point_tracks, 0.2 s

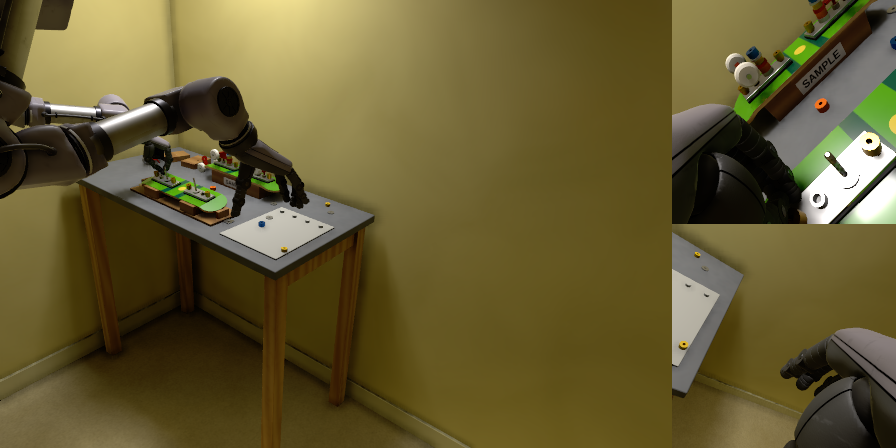R -134 -37 855, -8 90 43, 77 -22 61, 96, tips 15 -12 123, 26 105 124, 5 106 125, -16 106 122, -40 102 103. L -545 -164 1412, -7 89 45, -71 27 -65, 0, tips 11 -50 115, 21 -54 124, 5 -61 126, -12 -42 61, -27 -38 56. Base. Camera 1348, 8 -90 -43
0: (264.4, 140.6, 0.804)
1: (235.5, 209.4, 0.820)
2: (288.9, 197.6, 0.890)
3: (0.015, -0.012, 0.123)
4: (0.026, 0.105, 0.124)
5: (0.005, 0.106, 0.125)
6: (-0.016, 0.106, 0.122)
7: (-0.040, 0.102, 0.103)
10: (154.7, 131.9, 1.358)
11: (155.5, 170.6, 1.405)
12: (161.7, 169.4, 1.418)
13: (0.011, -0.050, 0.115)
14: (0.021, -0.054, 0.124)
15: (0.005, -0.061, 0.126)
16: (-0.012, -0.042, 0.061)
17: (-0.027, -0.038, 0.056)
base: (0.000, 0.000, 0.000)

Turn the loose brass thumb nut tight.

0: (264.0, 140.9, 0.803)
1: (235.0, 209.7, 0.819)
2: (288.5, 198.0, 0.889)
10: (153.4, 133.4, 1.357)
11: (149.6, 173.0, 1.394)
12: (164.5, 170.1, 1.425)
13: (0.015, -0.020, 0.123)
14: (0.022, -0.064, 0.125)
15: (0.005, -0.065, 0.127)
16: (-0.012, -0.040, 0.066)
17: (-0.027, -0.038, 0.059)
